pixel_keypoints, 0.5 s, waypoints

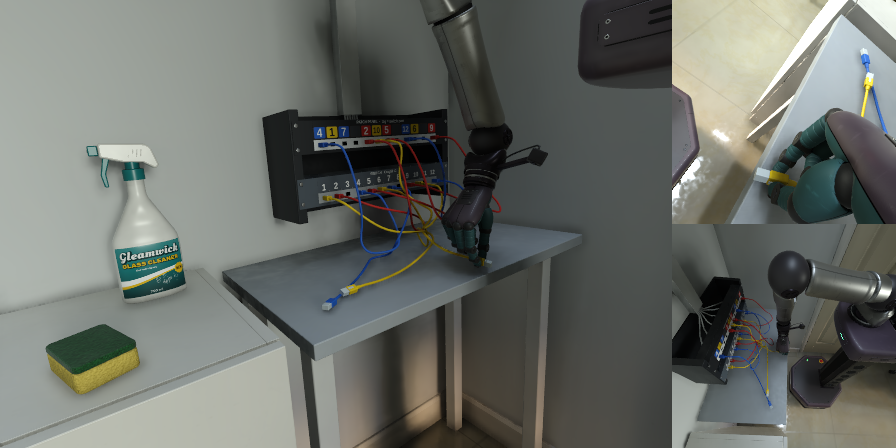R 275 66 684, 25 94 25, -79 34 -51, 0, tips 15 38 124, 18 57 125, 7 44 67, -10 40 60, -21 40 54. Base. Camera 1031, -8 -98 -20

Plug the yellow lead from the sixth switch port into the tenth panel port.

R630452497t504518493i501484493m500501496r499501497l500501499 B500500500
